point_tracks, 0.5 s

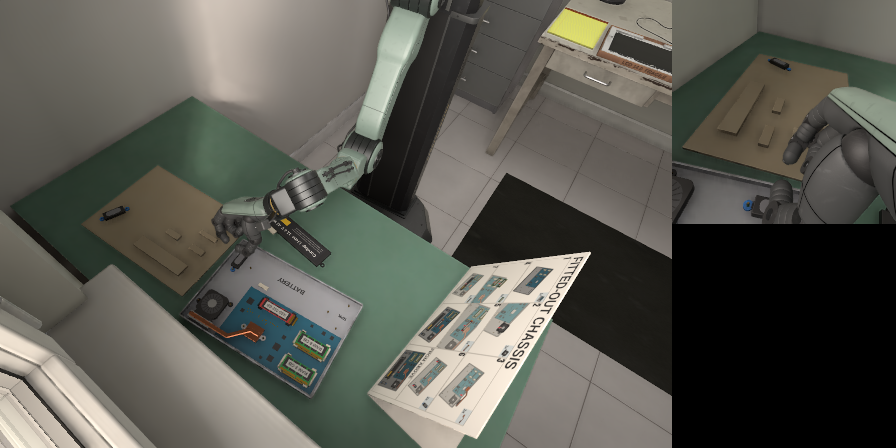R -245 54 894, -34 78 52, -80 -53 29, 10, tips 22 36 129, 23 77 131, 8 53 89, -13 49 80. Base. Camera 836, 7 -56 -82
0: (241.9, 204.7, 0.831)
1: (235.9, 249.3, 0.890)
2: (226.8, 242.4, 0.898)
3: (0.022, 0.036, 0.129)
4: (0.023, 0.077, 0.131)
5: (0.008, 0.053, 0.089)
6: (-0.013, 0.049, 0.080)
base: (0.000, 0.000, 0.000)

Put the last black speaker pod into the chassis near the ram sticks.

0: (198.7, 188.7, 0.840)
1: (190.6, 233.1, 0.896)
2: (183.5, 225.4, 0.906)
3: (0.022, 0.035, 0.129)
6: (-0.013, 0.049, 0.079)
